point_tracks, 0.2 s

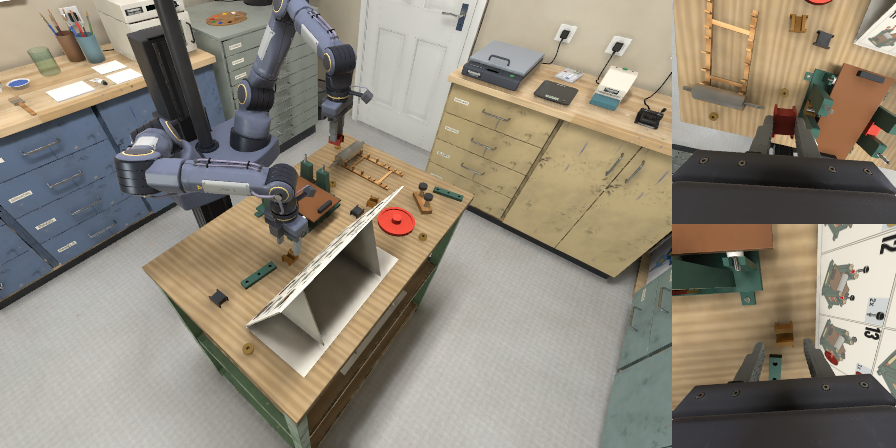R -130 58 898, -4 67 74, 80 47 -38, 52. L 2 -278 1015, -3 67 74, -48 64 -60, 28. Base. Camera 777, 4 -67 -74
0: (284.3, 213.8, 0.809)
1: (278.2, 237.5, 0.912)
2: (297.5, 250.4, 0.884)
10: (337.0, 96.8, 0.926)
11: (331.8, 137.4, 1.001)
12: (339.1, 130.0, 1.029)
base: (0.000, 0.000, 0.000)

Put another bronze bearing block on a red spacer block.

0: (283.9, 213.9, 0.809)
1: (278.0, 237.7, 0.911)
2: (297.2, 250.5, 0.884)
10: (323.5, 101.7, 0.907)
11: (319.3, 141.8, 0.985)
12: (326.5, 136.0, 1.007)
